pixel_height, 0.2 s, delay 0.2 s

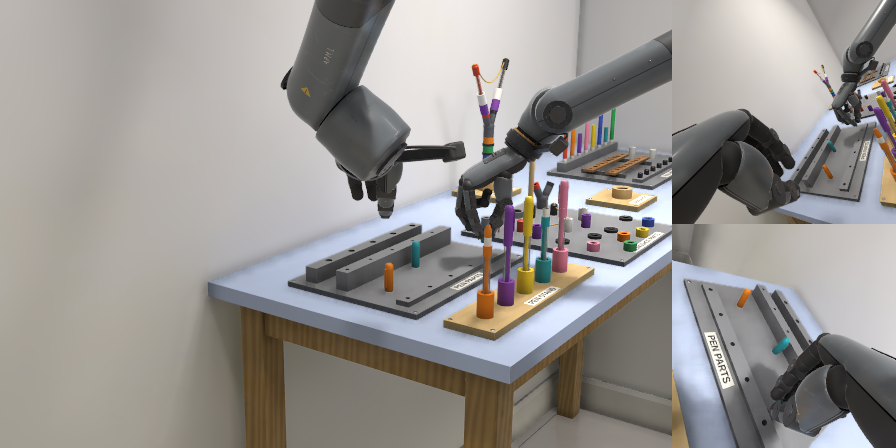R 236 432 1455, 0 100 1, -100 0 4, 2, tips 17 36 123, 24 53 125, 6 55 124, -13 40 65. L 55 284 1094, 10 86 50, 8 50 -86, 14, tips 17 -32 124, 25 -62 124, 6 -62 125, -14 -63 121. Camera 491, 0 28 96, 100 1 0

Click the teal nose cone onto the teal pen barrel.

R513198121499476501499t501502499i499499499m500499500r500500500 L383197207500500500499t500500499i500500501m500500500r500500500
